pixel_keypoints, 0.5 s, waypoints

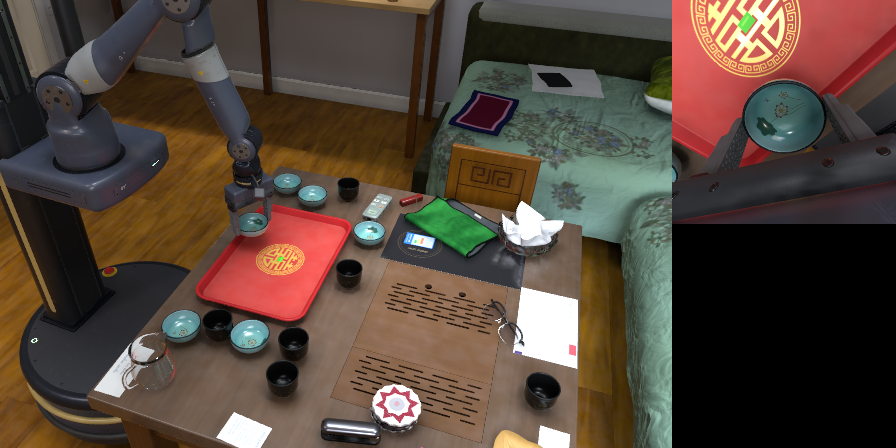R -208 -3 1433, -2 80 60, -76 38 -53, 81. Base. Camera 930, 1 -80 -60

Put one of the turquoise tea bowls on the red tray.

R412441504431490503401511506 B500500500
